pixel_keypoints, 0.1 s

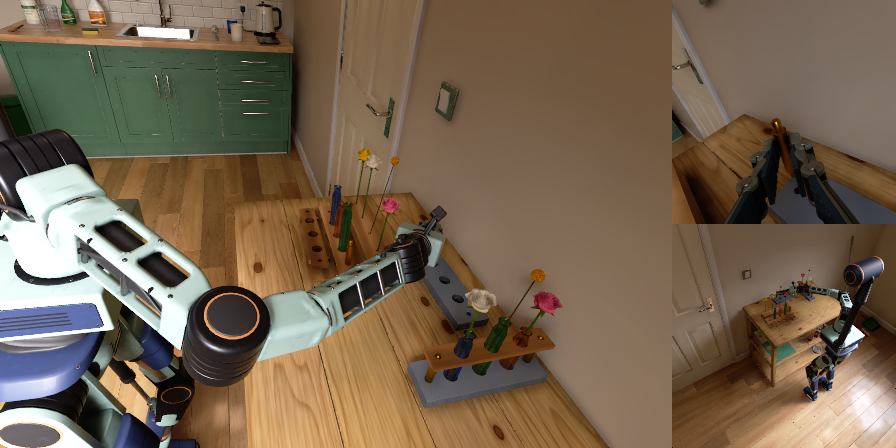R 237 10 926, 40 -21 89, 89 32 -32, 15. Base. Camera 1491, 9 -81 -58

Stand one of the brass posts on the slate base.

R582530510587508507597514510 B500500500
